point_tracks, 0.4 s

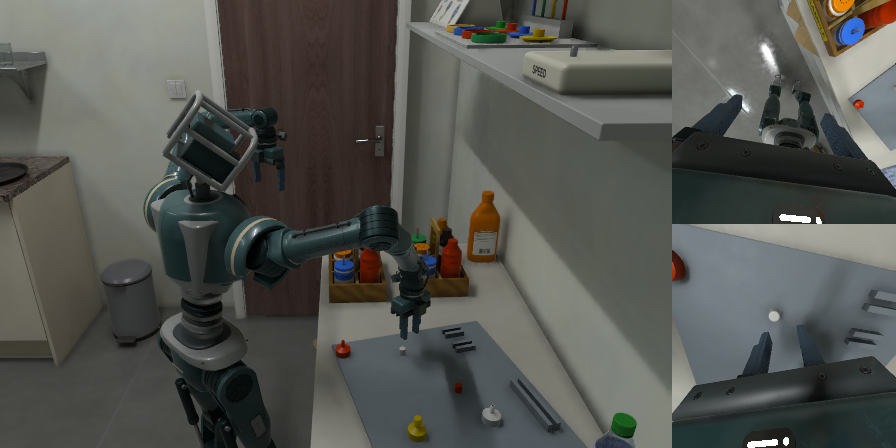R 210 306 1499, 2 92 40, 79 -26 55, 36. L -214 -133 1692, 1 91 41, 71 28 -65, 110. Base. Camera 982, -1 -91 -41
0: (410.4, 294.3, 1.451)
1: (401.7, 334.4, 1.484)
2: (415.8, 327.0, 1.515)
10: (265.8, 145.1, 1.644)
11: (281.2, 186.3, 1.650)
12: (255.8, 176.9, 1.735)
base: (0.000, 0.000, 0.000)

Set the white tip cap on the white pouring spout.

0: (405.1, 304.0, 1.461)
1: (396.1, 343.3, 1.494)
2: (410.8, 336.4, 1.523)
10: (265.9, 145.1, 1.644)
11: (281.3, 186.3, 1.651)
12: (255.9, 176.9, 1.735)
